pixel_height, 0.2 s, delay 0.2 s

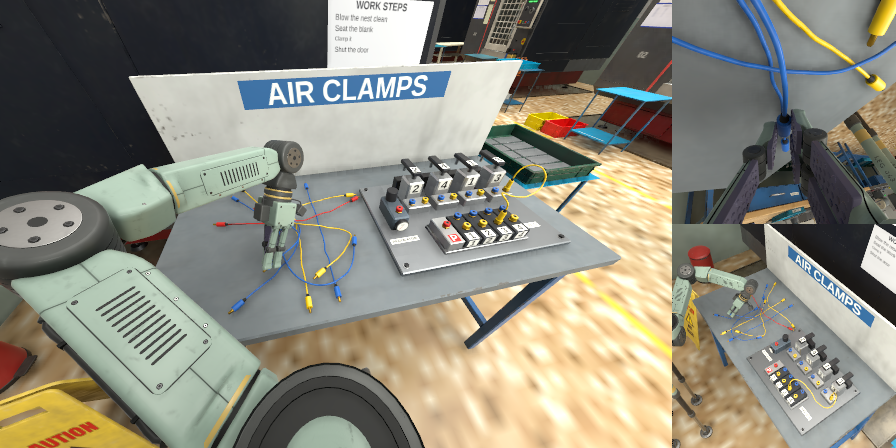R -161 440 332, -18 82 -55, 73 -26 -63, 13. Base. Head -4 44. Camera 493, 0 69 72, 100 0 0

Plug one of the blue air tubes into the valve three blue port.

R266231122520494491487 B500500500
